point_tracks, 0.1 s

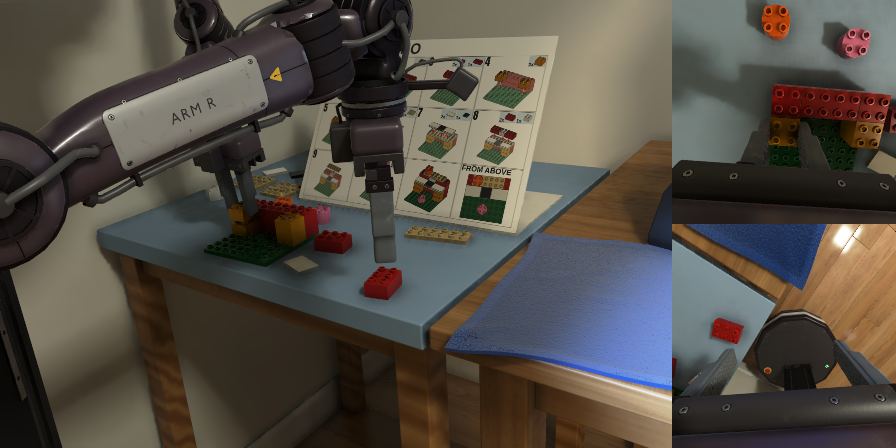R 49 4 670, 9 93 35, -3 35 -94, 110. L -150 -30 1017, 18 87 46, 81 13 -58, 30. Base. Camera 1129, -9 -93 -35
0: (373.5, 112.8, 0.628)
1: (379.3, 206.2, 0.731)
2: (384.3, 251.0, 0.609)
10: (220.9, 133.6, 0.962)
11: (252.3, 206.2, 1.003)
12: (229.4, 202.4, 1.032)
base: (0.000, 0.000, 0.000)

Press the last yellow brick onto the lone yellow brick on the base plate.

0: (373.6, 112.9, 0.628)
1: (379.4, 206.4, 0.731)
2: (384.3, 251.1, 0.609)
10: (222.1, 136.6, 0.965)
11: (246.3, 207.6, 1.014)
12: (237.2, 206.1, 1.025)
